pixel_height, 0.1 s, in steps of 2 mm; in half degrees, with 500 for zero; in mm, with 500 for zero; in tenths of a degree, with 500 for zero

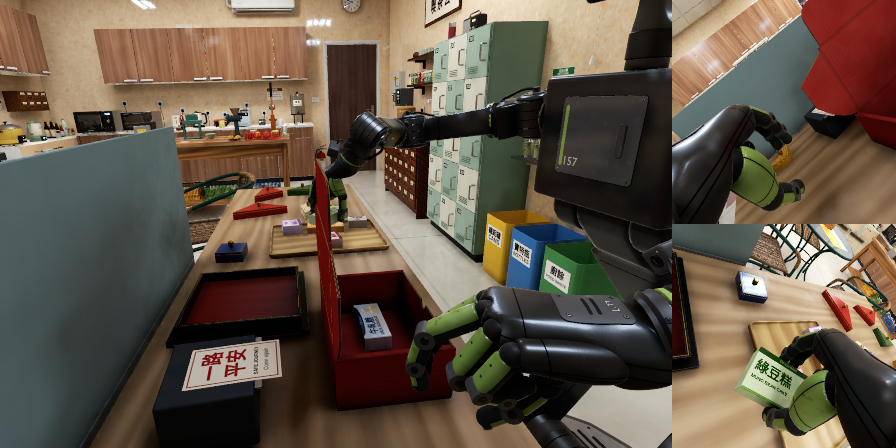R -25 262 878, 0 100 0, -80 0 60, 50, tips 15 13 124, 24 78 125, 6 78 125, -10 43 56, -22 42 51. L 92 229 252, -51 85 15, 82 53 -22, 46, tips 15 -16 124, 24 -77 125, 7 -78 125, -10 -40 66, -21 -39 60. Base. Camera 1187, -1 31 95, 100 3 0

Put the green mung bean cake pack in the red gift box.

R340218463500481500485t500508500i499495499m500495499r500499501l501500501 L457391479500500500499t500500500i500499500m500500500r500500500l500501499 B500500500
